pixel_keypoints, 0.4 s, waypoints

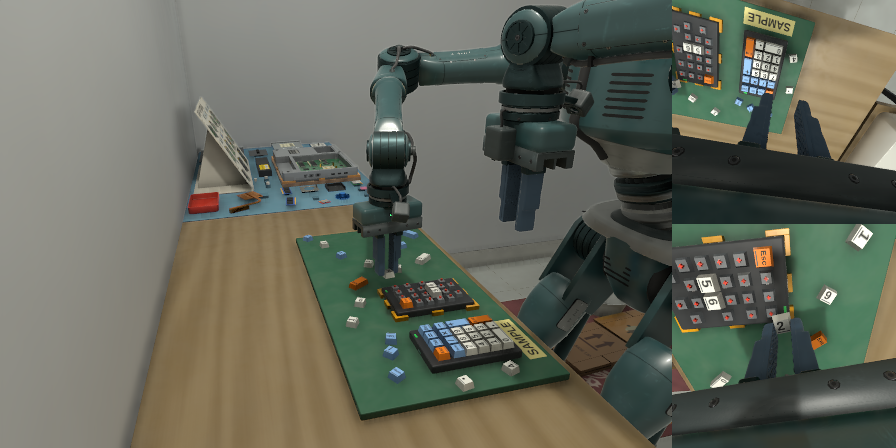R 90 76 823, 2 93 36, -94 15 -32, 16. L 226 -10 579, 3 93 37, 23 35 -91, 24. Base. Camera 447, -3 -93 -37

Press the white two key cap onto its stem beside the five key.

R588472481595571467579566500 L690342500689496500668478500 B500500500
